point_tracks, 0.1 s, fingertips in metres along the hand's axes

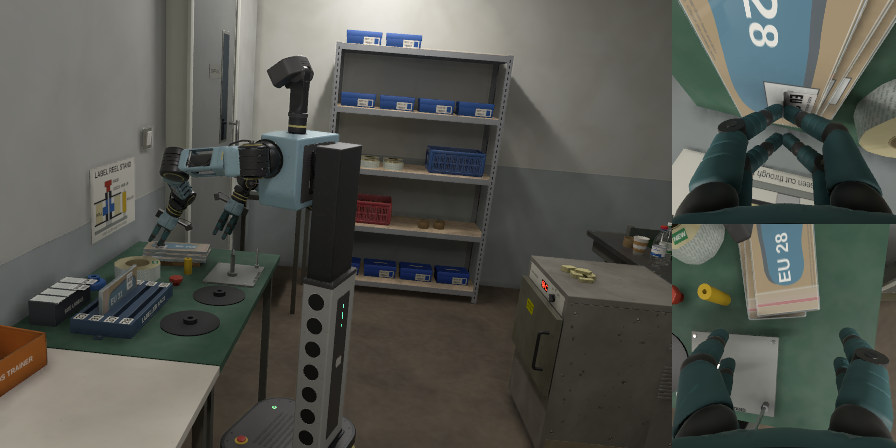R -434 31 2134, -45 89 9, -2 -11 99, 112, tips 19 -66 131, 19 66 131, -19 67 131, -19 -66 131. L -680 62 2102, -57 76 31, 8 42 -90, 0, tips 18 5 130, 19 -7 131, -19 -7 131, -19 5 131. Base. Camera 1533, 8 -97 -25
0: (235.2, 203.0, 2.123)
1: (218.5, 233.2, 2.069)
2: (224.9, 228.8, 2.200)
3 thumb: (0.019, -0.066, 0.131)
4 index: (0.019, 0.066, 0.131)
5 middle: (-0.019, 0.067, 0.131)
6 ring: (-0.019, -0.066, 0.131)
10: (170.0, 214.9, 2.065)
11: (154.3, 240.5, 2.093)
12: (155.4, 238.1, 2.111)
13 thumb: (0.018, 0.005, 0.130)
14 index: (0.019, -0.007, 0.131)
15 middle: (-0.019, -0.007, 0.131)
16 ring: (-0.019, 0.005, 0.131)
base: (0.000, 0.000, 0.000)

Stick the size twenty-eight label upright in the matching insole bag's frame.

0: (235.1, 203.0, 2.124)
1: (218.4, 233.3, 2.070)
2: (224.8, 228.8, 2.200)
4 index: (0.019, 0.067, 0.131)
6 ring: (-0.019, -0.067, 0.131)
10: (170.0, 216.3, 2.067)
11: (154.3, 241.9, 2.095)
12: (155.4, 239.5, 2.113)
13 thumb: (0.018, 0.003, 0.129)
14 index: (0.019, 0.002, 0.127)
15 middle: (-0.019, 0.000, 0.128)
16 ring: (-0.019, -0.003, 0.127)
